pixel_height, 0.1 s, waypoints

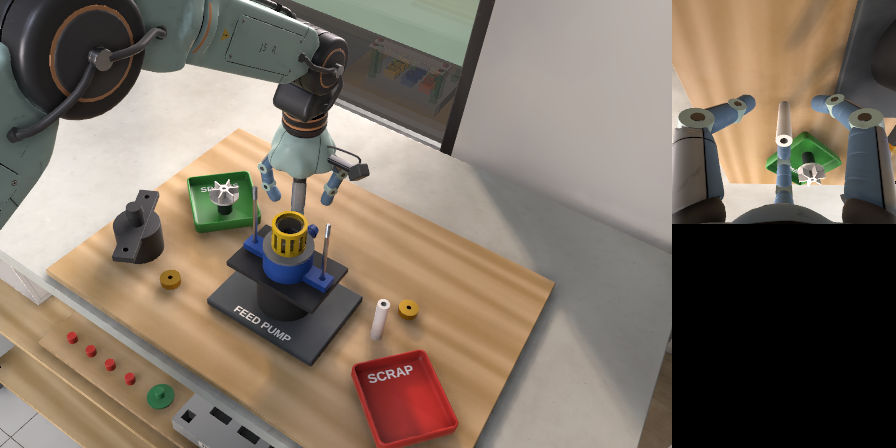R 2 634 664, 0 100 1, -89 1 -47, 71, tips 0 -45 146, 37 21 146, -37 22 146. Camera 689, 6 71 70, 100 -9 0

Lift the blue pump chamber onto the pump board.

R298205054499501500505t500498500i503501500m497501500
